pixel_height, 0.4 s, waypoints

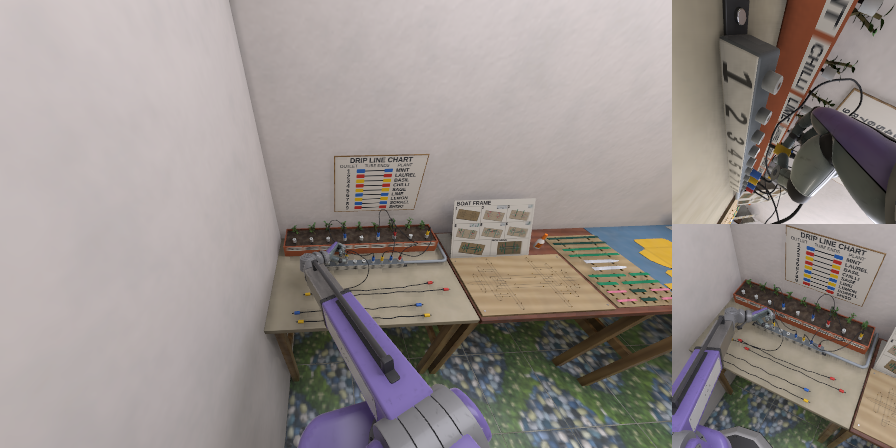R 63 811 722, 95 32 3, -5 6 100, 0, tips 18 37 104, 19 58 104, 7 32 69, -8 28 63, -17 31 56. Base. Camera 893, 0 65 76, 100 0 0

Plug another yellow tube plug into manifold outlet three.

R348256076500500500501t500511491i502488493m500500500r500499499l500500499 B500500500
